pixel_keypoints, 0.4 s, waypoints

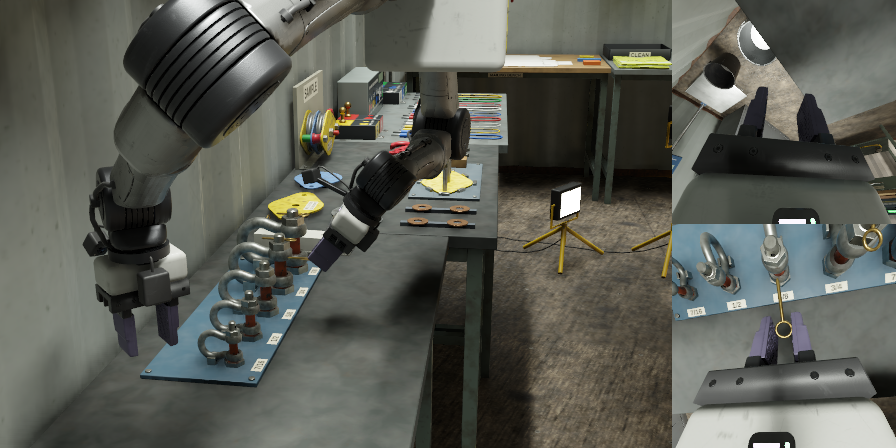R -22 54 1406, -59 71 38, 19 -34 92, 20. L -223 133 999, 2 95 31, 83 -19 52, 38. Base. Camera 597, -2 -95 -31

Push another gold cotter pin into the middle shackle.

R514485505470565511473559498 L303523501335655501289674501 B500500500
